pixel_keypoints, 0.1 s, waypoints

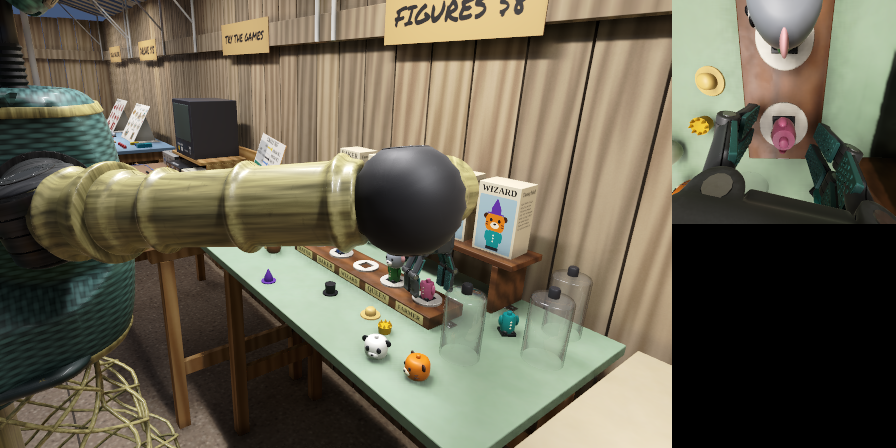R 206 135 984, -2 95 31, 94 -9 33, 72. Base. Camera 505, 2 -95 -32

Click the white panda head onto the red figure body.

R595506496572587494609577498 B500500500
